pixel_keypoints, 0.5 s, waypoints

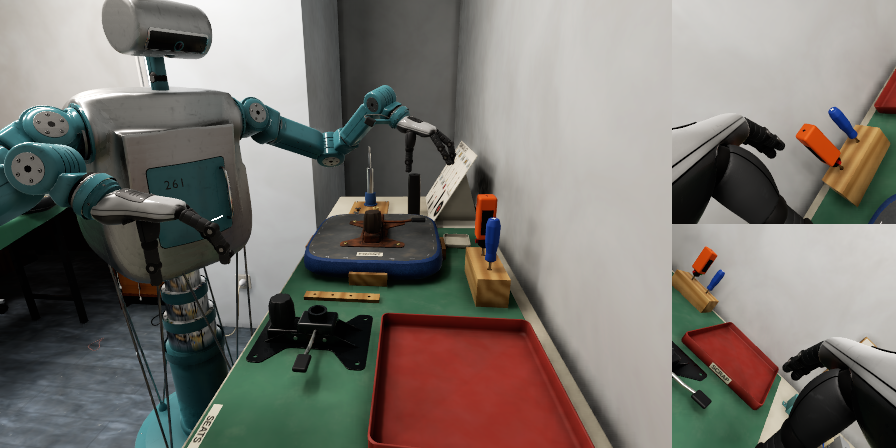R -211 60 561, 38 89 27, 92 -33 -21, 96, tips 15 -12 123, 23 106 124, 6 106 125. L 245 -158 1033, 24 95 19, -81 10 58, 96, tips 15 11 124, 21 -104 125, 4 -104 125. Base. Camera 492, -5 -95 -32

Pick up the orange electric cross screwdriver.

R312448499t500500500i499500500 L617345434603420429637415462t500476501i500519501m500516500 B500500500
